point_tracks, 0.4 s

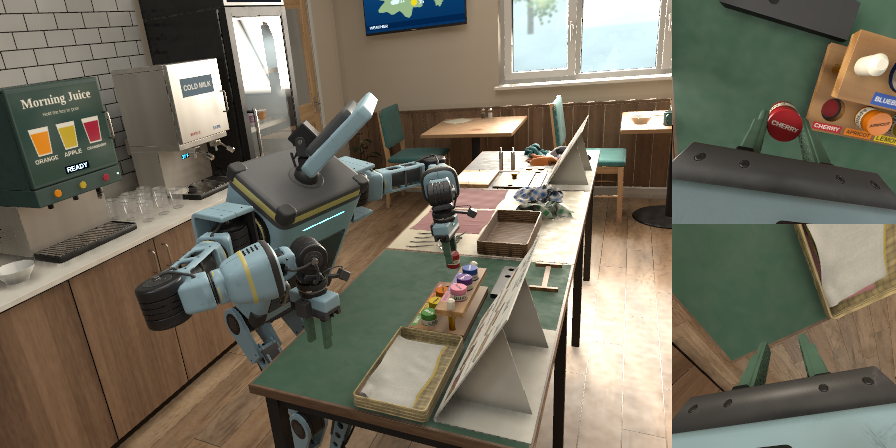R -37 262 1201, 11 94 33, 74 14 -65, 41. L 360 102 1648, 23 94 27, -46 35 -82, 40. Base. Camera 769, -12 -94 -33
0: (312.3, 290.9, 1.162)
1: (309.2, 334.5, 1.221)
2: (328.5, 342.1, 1.182)
10: (443.9, 219.6, 1.616)
11: (447.8, 259.6, 1.623)
12: (453.3, 251.9, 1.673)
base: (0.000, 0.000, 0.000)

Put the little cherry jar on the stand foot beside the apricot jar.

0: (312.0, 290.6, 1.162)
1: (309.0, 334.2, 1.221)
2: (328.3, 341.8, 1.181)
10: (440.1, 228.7, 1.554)
11: (444.5, 269.9, 1.564)
12: (449.8, 262.3, 1.609)
